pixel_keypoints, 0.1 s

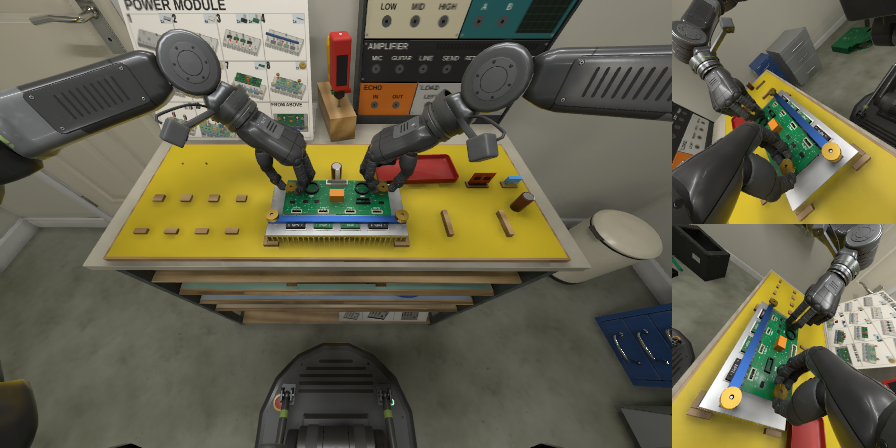R 94 -76 443, 1 54 84, -98 -15 11, 16, tips 14 31 124, 24 62 126, 6 62 125, -10 41 57, -21 41 51. L -92 -76 445, 1 54 84, -98 -14 10, 17, tips 15 -32 124, 24 -64 125, 6 -63 125, -10 -41 57, -22 -41 52. Base. Head 0 45. Camera 411, 0 -54 -84

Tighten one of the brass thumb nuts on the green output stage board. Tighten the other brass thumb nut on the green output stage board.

R560364496551445496541440500t503512496i499494498m500495498r500500500l500500500 L439363499448440501458445496t501489497i499506498m500505498r499499499l500500500 B500500500
